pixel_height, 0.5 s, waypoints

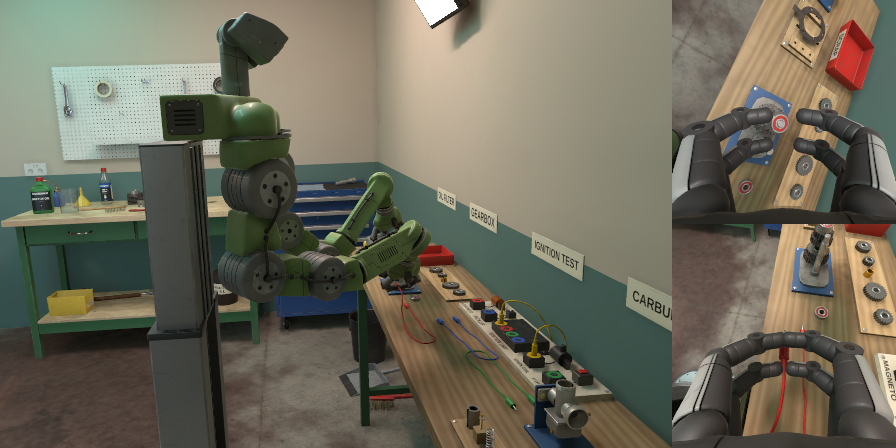R 161 485 1510, -8 69 72, 97 -9 20, 0, tips 18 -3 130, 18 5 131, -18 9 130, -18 -9 131. L 176 431 1800, 18 84 51, 80 -43 42, 22, tips 18 19 131, 18 -19 131, -18 -19 131, -18 19 131. Base. Camera 585, -1 20 98, 100 3 0

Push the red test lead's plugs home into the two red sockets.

R412296101490494483501t500525476i500464463m500465465r500535465 L398247164517518522499i500500500m500500500r500500500 B500500500
